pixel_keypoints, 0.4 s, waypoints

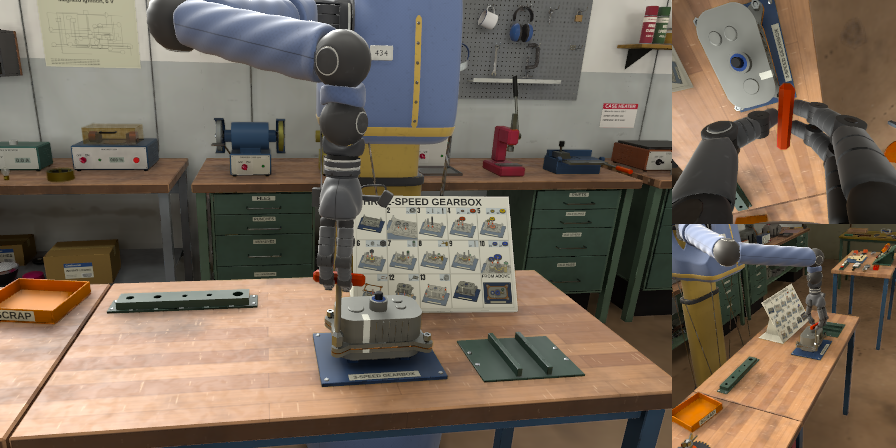R 6 90 875, -2 97 26, -19 25 -95, 12, tips 0 -17 176, 15 18 178, -15 18 178. Base. Camera 552, 2 -95 -31

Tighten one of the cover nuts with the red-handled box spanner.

R504473499503570493502576505t500526487i500480492m500480492 B500500500
